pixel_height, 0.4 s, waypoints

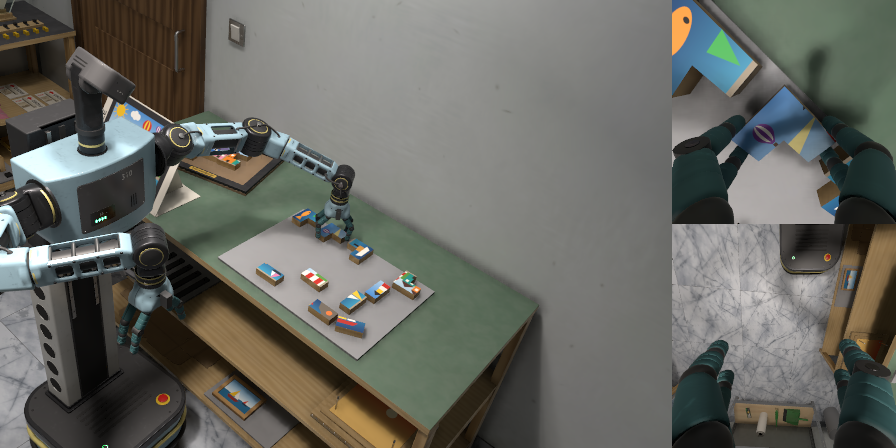R -241 1011 923, 0 100 0, 57 0 82, 112, tips 19 -66 131, 19 66 131, -19 66 131, -19 -66 131. L 176 1267 1653, -1 100 2, 100 1 6, 79, tips 19 47 131, 19 -48 131, -19 -48 131, -19 49 131. Base. Camera 1301, 9 59 80, 99 -15 0

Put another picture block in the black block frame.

R151325290 L332230040500500500480t500490500i500516500m500517500r500484500 B500500500
